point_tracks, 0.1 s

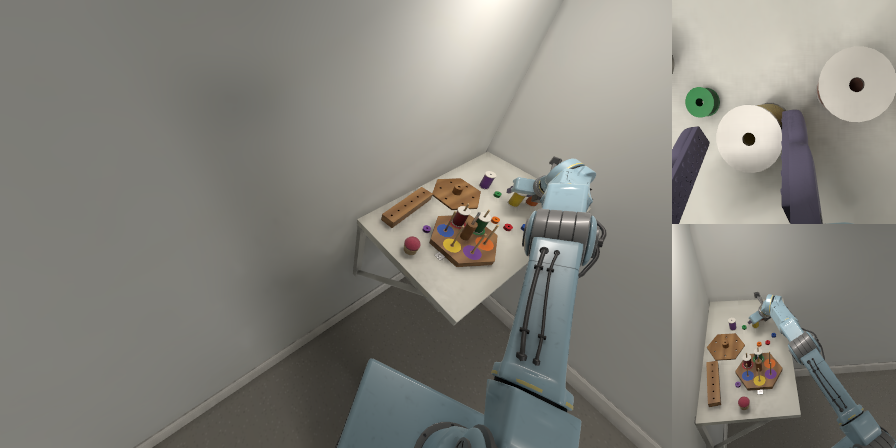R 654 -104 878, 16 10 98, 96 21 -17, 51. Base. Camera 656, 0 -65 -76
0: (550.3, 183.9, 0.761)
1: (515.7, 190.6, 0.885)
2: (538.3, 194.6, 0.872)
base: (0.000, 0.000, 0.000)

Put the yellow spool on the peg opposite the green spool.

0: (550.3, 183.9, 0.761)
1: (522.0, 191.7, 0.881)
2: (531.8, 193.5, 0.876)
